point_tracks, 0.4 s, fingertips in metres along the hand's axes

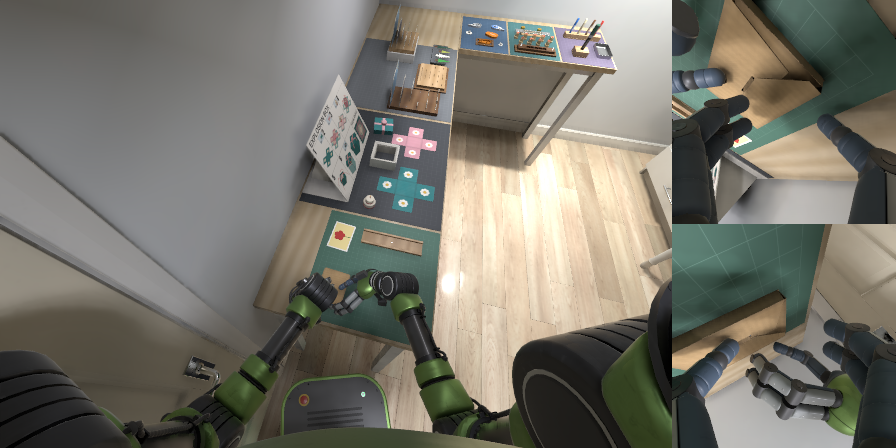R 10 230 921, -74 47 47, -22 50 -84, 79, tips 0 -52 145, 12 44 147, -12 44 147. L -62 208 952, 20 6 98, -91 39 17, 62, tips 0 40 145, 12 -40 147, -12 -38 147. Base. Camera 955, 0 -53 -85
0: (369.2, 282.3, 0.864)
1: (341.5, 286.1, 0.962)
2: (334.8, 308.6, 0.879)
3 thumb: (0.000, -0.052, 0.145)
4 index: (0.012, 0.044, 0.147)
5 middle: (-0.012, 0.044, 0.147)
10: (304.2, 294.2, 0.835)
11: (304.3, 292.1, 0.959)
12: (327.1, 283.1, 0.945)
13 thumb: (0.000, 0.040, 0.145)
14 index: (0.012, -0.040, 0.147)
15 middle: (-0.012, -0.038, 0.147)
base: (0.000, 0.000, 0.000)

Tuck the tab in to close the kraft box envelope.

0: (373.1, 257.5, 0.892)
1: (347.9, 267.2, 0.990)
2: (339.7, 282.7, 0.908)
3 thumb: (0.000, -0.046, 0.145)
4 index: (0.012, 0.045, 0.147)
5 middle: (-0.012, 0.045, 0.147)
10: (301.6, 312.9, 0.792)
11: (306.2, 309.9, 0.917)
12: (323.5, 287.5, 0.900)
13 thumb: (0.000, 0.045, 0.146)
14 index: (0.012, -0.045, 0.146)
15 middle: (-0.012, -0.045, 0.147)
